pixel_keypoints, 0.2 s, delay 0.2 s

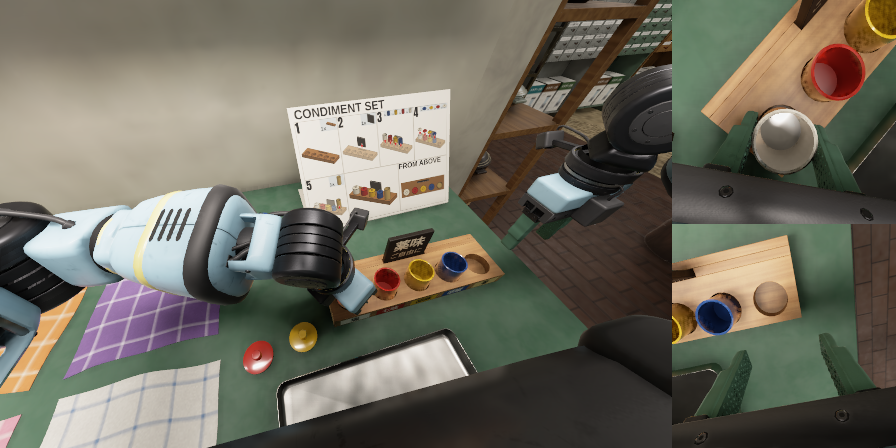R 333 21 387, 1 66 75, 96 -22 18, 66. L 28 118 417, 27 43 86, 69 53 -48, 50. Base. Head -12 48. Camera 462, 0 -67 -74

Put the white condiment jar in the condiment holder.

R747433500 L496572516527613516502579508 B500500500
